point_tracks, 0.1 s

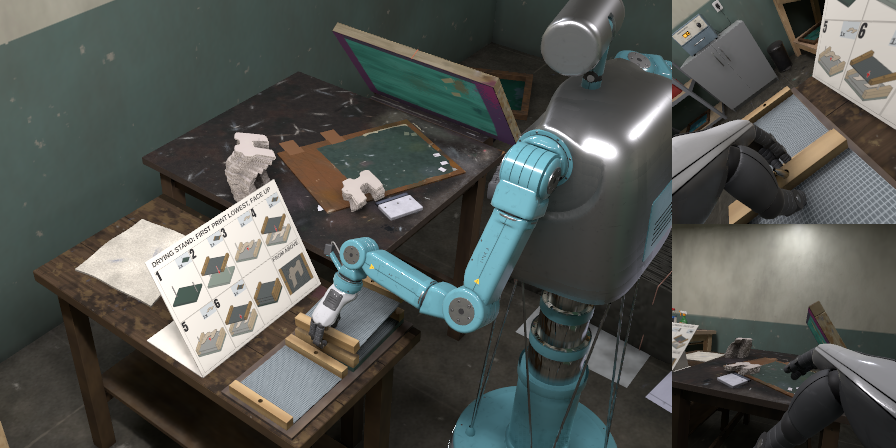R 560 -152 2367, -71 67 22, -61 -74 29, 96, tips 15 -12 123, 21 106 124, 4 106 125. L -21 246 2027, 1 63 77, 59 -63 51, 37, tips 15 -22 124, 21 -74 126, 4 -73 126. Base. Camera 1500, 1 -80 -60
0: (578.7, 134.9, 2.341)
1: (559.2, 181.8, 2.350)
2: (529.6, 150.6, 2.383)
3: (0.015, -0.012, 0.123)
4: (0.021, 0.106, 0.124)
5: (0.004, 0.106, 0.125)
10: (325.1, 300.7, 1.934)
11: (333.4, 321.7, 2.042)
12: (318.6, 338.9, 2.013)
13: (0.015, -0.022, 0.124)
14: (0.021, -0.074, 0.126)
15: (0.004, -0.073, 0.126)
base: (0.000, 0.000, 0.000)

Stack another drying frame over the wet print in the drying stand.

10: (325.1, 292.3, 1.920)
11: (333.3, 314.0, 2.027)
12: (318.5, 331.0, 1.998)
13: (0.015, -0.021, 0.124)
14: (0.021, -0.073, 0.126)
15: (0.004, -0.073, 0.125)
